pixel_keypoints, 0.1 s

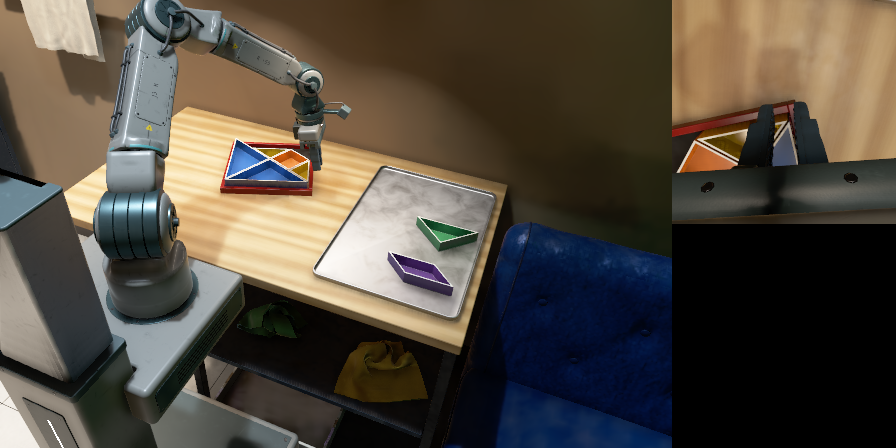R -48 -155 1369, 11 79 60, -13 61 -78, 15. Base. Camera 834, 4 -78 -63

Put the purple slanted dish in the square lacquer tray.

R493361470499420471496432471 B500500500
